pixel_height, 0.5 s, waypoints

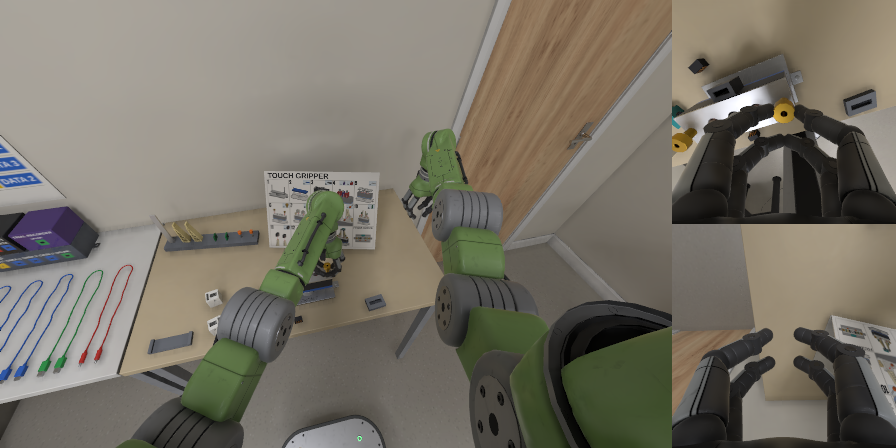R 279 617 621, 0 100 1, -98 1 -22, 22, tips 18 -19 146, 18 19 147, -18 19 146, -18 -19 146. L -31 683 429, -1 100 -9, 99 0 -15, 17, tips 18 16 146, 18 -17 146, -18 -5 142, -18 6 142. Base. Camera 817, 0 74 67, 100 0 0

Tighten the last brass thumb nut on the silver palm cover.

R416210200500500500499i500501500m500500500r500500500 L321265135500628500486t500489496i500514495m500503500r500497499 B500500500
